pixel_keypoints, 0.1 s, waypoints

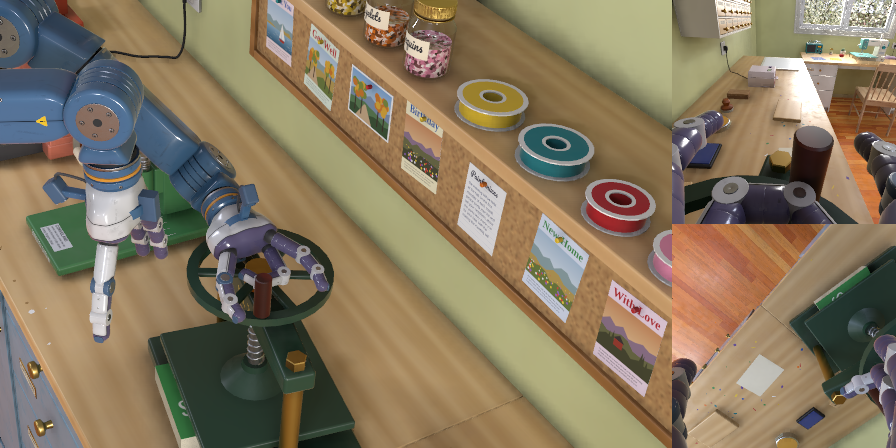R -235 69 1192, -2 80 60, 23 -58 79, 126, tips 0 -75 146, 12 74 147, -12 74 147. L -71 91 1336, 49 68 -55, -86 24 -46, 63, tips 0 62 148, 12 -53 151, -12 19 82. Camera 2036, 9 -80 -59

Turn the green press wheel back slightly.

R281461499266653500315533499i500500500m500500500 L402509500406622496478590504t500513497i500481496m500500500
